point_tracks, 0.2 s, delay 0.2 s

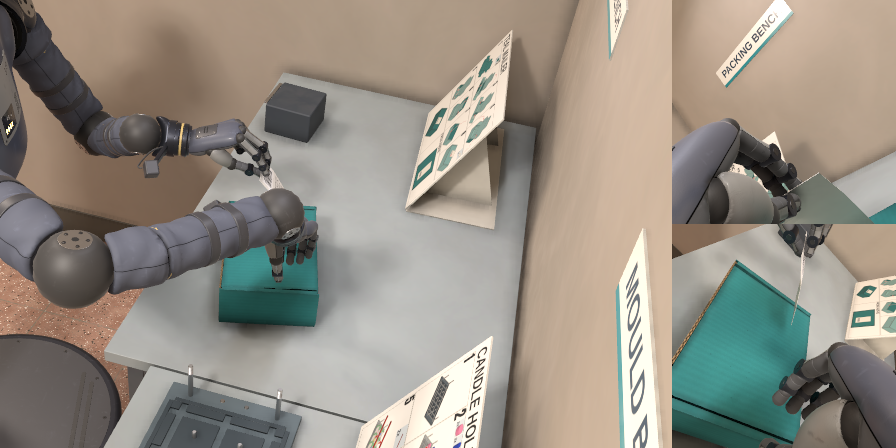R -92 70 1416, -5 78 63, 14 -62 77, 30, tips 15 25 124, 21 69 126, 4 69 126, -13 70 122, -27 72 109. L -137 -98 1534, 68 56 48, -73 55 41, 0, tips 15 -43 124, 24 -54 125, 7 -54 125, -11 -43 56, -22 -42 51. Base. Camera 1838, 11 -78 -62
0: (281.1, 208.5, 1.341)
1: (277.3, 274.7, 1.397)
2: (283.0, 255.3, 1.435)
3: (0.015, 0.025, 0.124)
4: (0.021, 0.069, 0.126)
5: (0.004, 0.069, 0.126)
6: (-0.013, 0.070, 0.122)
7: (-0.027, 0.072, 0.109)
10: (209.9, 128.7, 1.477)
11: (255.6, 172.2, 1.538)
12: (263.3, 165.9, 1.530)
13: (0.015, -0.043, 0.124)
14: (0.024, -0.054, 0.125)
15: (0.007, -0.054, 0.125)
16: (-0.011, -0.043, 0.056)
17: (-0.022, -0.042, 0.051)
base: (0.000, 0.000, 0.000)

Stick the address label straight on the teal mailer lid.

0: (281.1, 208.7, 1.341)
1: (277.3, 274.7, 1.397)
2: (283.0, 255.4, 1.435)
5: (0.004, 0.069, 0.125)
10: (193.2, 166.4, 1.434)
11: (251.0, 201.4, 1.483)
12: (256.9, 193.8, 1.473)
13: (0.016, -0.052, 0.121)
14: (0.023, -0.049, 0.123)
15: (0.006, -0.047, 0.121)
